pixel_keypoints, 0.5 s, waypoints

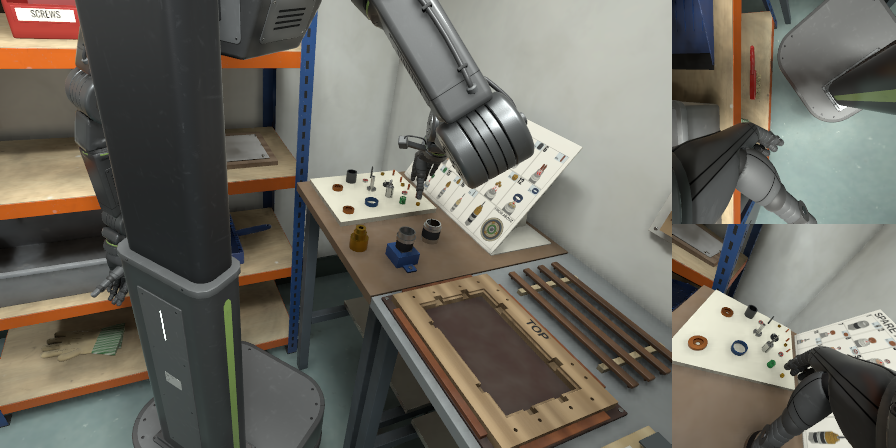R 189 -89 983, -11 86 51, 7 -50 86, 81, tips 13 -10 103, 18 89 104, 3 90 105, -11 90 102, -24 88 86. L -546 176 1008, -41 86 -31, -4 -36 -93, 81, tips 13 10 103, 18 -89 104, 3 -90 105, -11 -90 102, -24 -88 86. Base. Camera 1375, 9 -83 -55

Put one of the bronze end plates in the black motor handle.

R519351538520436546507409535 L300542501260602501283614501t500500500i500500500m500500500l500500500 B500500500
